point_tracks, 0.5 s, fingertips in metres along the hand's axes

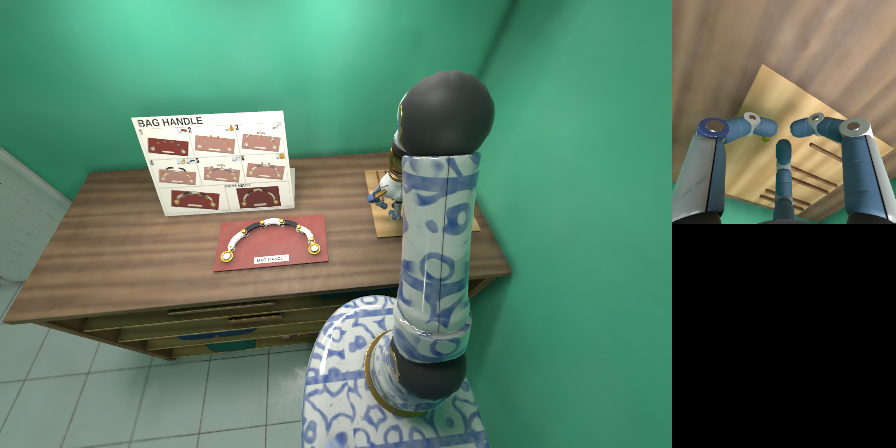R 163 -43 810, -1 57 82, -11 -82 56, 17, tips 0 -17 133, 14 8 132, -15 8 132. Base. Head -6 56. Camera 711, 0 -57 -82
0: (396.5, 181.3, 0.711)
1: (390.1, 213.7, 0.799)
2: (387.4, 204.0, 0.820)
3 thumb: (0.000, -0.017, 0.133)
4 index: (0.014, 0.008, 0.132)
5 middle: (-0.015, 0.008, 0.132)
base: (0.000, 0.000, 0.000)
head: (-0.101, 0.970)

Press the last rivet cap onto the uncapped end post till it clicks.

0: (417.9, 183.7, 0.730)
1: (409.5, 215.0, 0.819)
2: (406.4, 205.5, 0.839)
4 index: (0.014, 0.009, 0.132)
